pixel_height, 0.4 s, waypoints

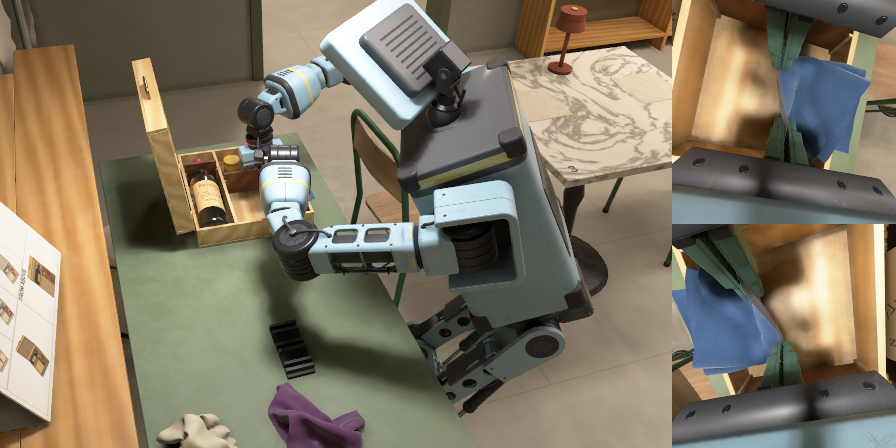R -143 1139 1581, 12 98 -13, -95 8 -30, 2. L -98 1140 1506, -5 92 38, 95 -7 30, 4. Base. Camera 1192, 2 62 78, 100 -3 0

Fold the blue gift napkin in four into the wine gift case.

R259190042500500499503 L274208044500500499503
